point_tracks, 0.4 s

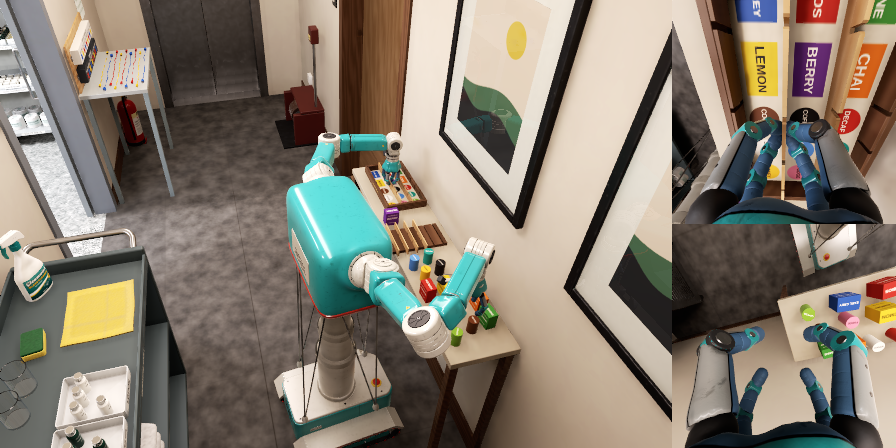R 385 240 1488, 1 77 64, 72 -46 53, 59, tips 0 -36 123, 36 0 123, 0 36 123, -36 0 123. L 251 -194 2345, -1 77 64, 50 -55 67, 2, tips 0 8 121, 7 0 122, 0 -8 122, -9 0 122. Base. Camera 2276, -1 -76 -65
0: (472.4, 276.0, 1.411)
1: (457.8, 311.8, 1.467)
2: (473.4, 297.2, 1.509)
3: (0.000, -0.036, 0.123)
4: (0.036, 0.000, 0.123)
5: (0.000, 0.036, 0.123)
6: (-0.036, 0.000, 0.123)
10: (391.3, 159.2, 2.268)
11: (390.1, 180.0, 2.352)
12: (388.1, 182.4, 2.337)
13: (0.000, 0.008, 0.121)
14: (0.007, 0.000, 0.122)
15: (0.000, -0.008, 0.122)
16: (-0.009, 0.000, 0.122)
base: (0.000, 0.000, 0.000)

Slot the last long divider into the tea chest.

0: (472.5, 276.1, 1.411)
1: (457.8, 312.0, 1.467)
2: (473.5, 297.3, 1.509)
3: (0.000, -0.036, 0.122)
4: (0.037, 0.000, 0.123)
5: (0.000, 0.037, 0.123)
6: (-0.037, 0.000, 0.123)
10: (391.2, 161.0, 2.274)
11: (390.0, 181.8, 2.357)
12: (388.1, 183.9, 2.344)
13: (0.000, -0.015, 0.103)
14: (-0.027, -0.001, 0.089)
15: (0.000, 0.028, 0.088)
16: (0.027, -0.001, 0.084)
